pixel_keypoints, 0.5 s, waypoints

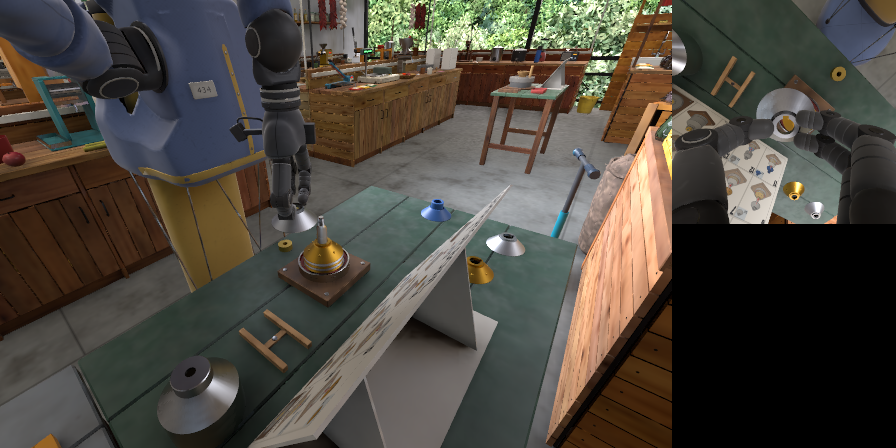R -79 -29 556, 2 86 52, 8 -52 85, 24, tips 0 -23 159, 15 23 160, -15 23 160. Base. Camera 452, -3 -85 -52

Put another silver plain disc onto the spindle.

R479384578478477589488469554t500505498i500496498m500494498 B500500500
